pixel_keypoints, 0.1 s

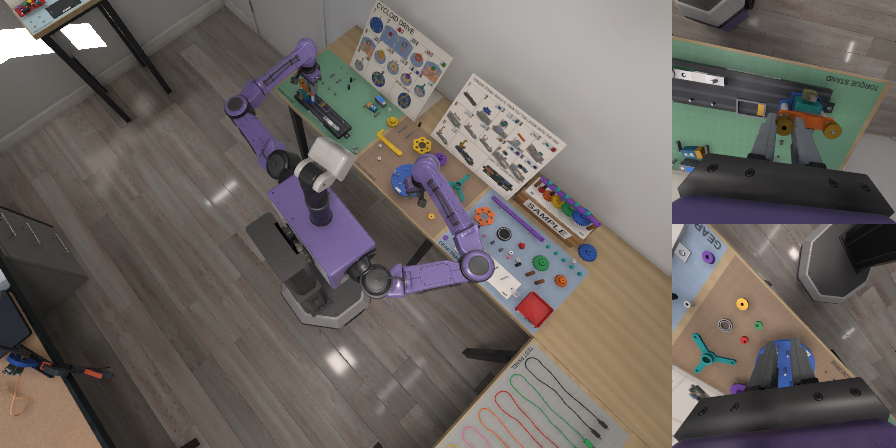R 291 -111 1327, 3 31 95, -99 15 -1, 21. L -104 -580 1529, 4 31 95, -67 -69 26, 24. Base. Camera 1374, -4 -31 -95

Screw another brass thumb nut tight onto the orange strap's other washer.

R583434500 L472268504473295503477301505 B500500500
